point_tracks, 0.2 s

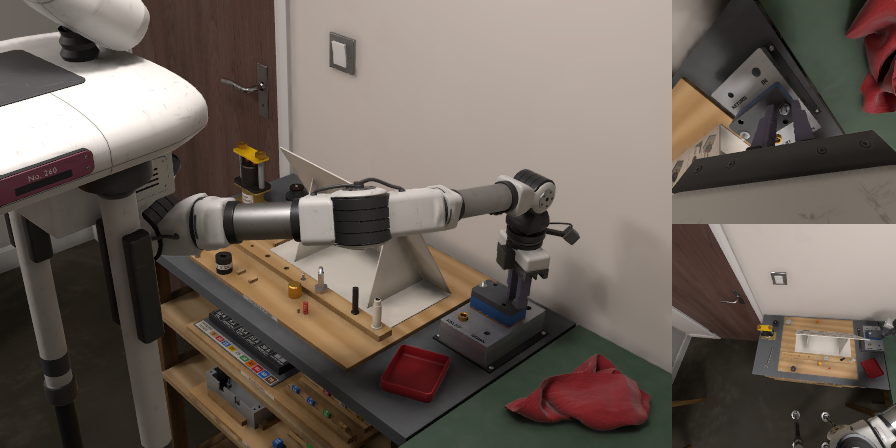R 339 138 1592, -1 87 50, 29 48 -83, 21. Base. Camera 1018, 0 -87 -50
0: (523.5, 241.5, 1.532)
1: (510.9, 290.4, 1.609)
2: (521.1, 302.5, 1.575)
base: (0.000, 0.000, 0.000)

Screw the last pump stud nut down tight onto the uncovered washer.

0: (522.9, 233.4, 1.524)
1: (509.6, 282.4, 1.602)
2: (521.2, 295.5, 1.565)
